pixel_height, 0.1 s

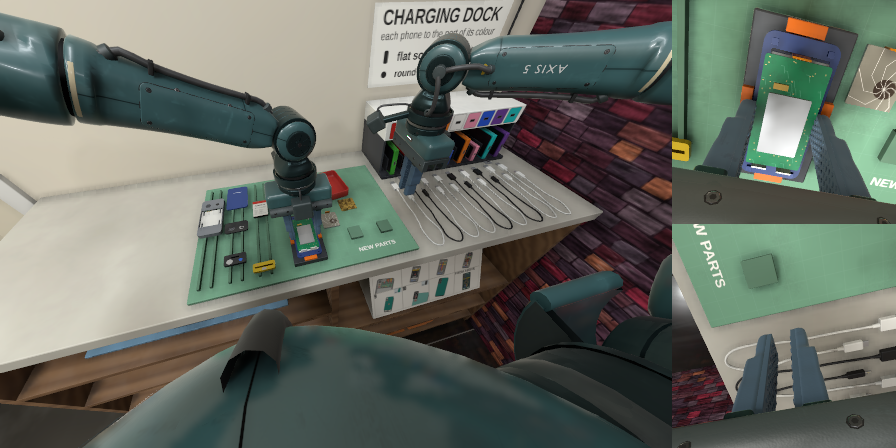R 147 287 370, 0 100 1, -27 -1 96, 12. L -66 357 310, 0 100 0, 96 0 27, 43. Base. Head -15 47. Camera 394, 0 74 68, 100 0 0

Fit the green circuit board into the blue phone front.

R406185107 L304230036500501500511 B500500500
